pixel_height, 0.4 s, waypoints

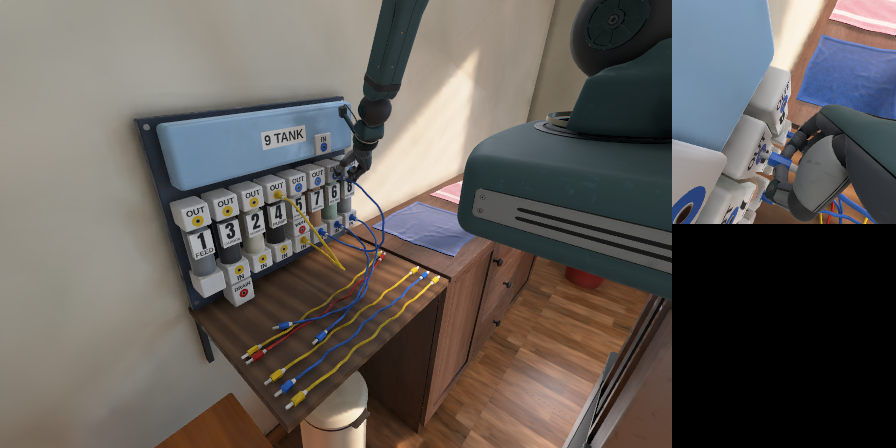R 4 294 860, -70 72 3, 58 54 61, 2, tips 18 34 106, 18 57 108, 6 45 63. Camera 550, -1 45 89, 100 2 0

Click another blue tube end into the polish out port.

R337179258497500499498t505528482i507473476m500500500
